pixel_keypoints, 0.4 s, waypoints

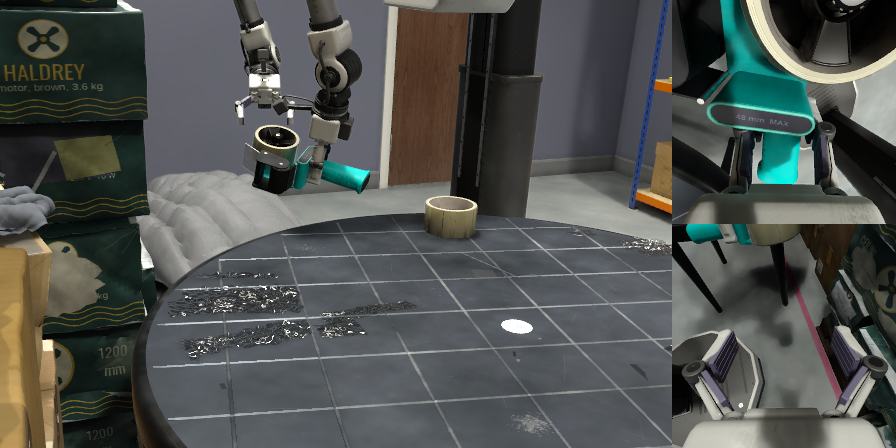R -158 -229 1699, 8 79 -61, -99 1 -11, 96. L -37 -105 1487, -19 78 59, 20 -56 81, 38. Camera 1149, 3 -95 -32

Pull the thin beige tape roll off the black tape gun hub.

R426307494458356496406355485 L483353558476412558467430567
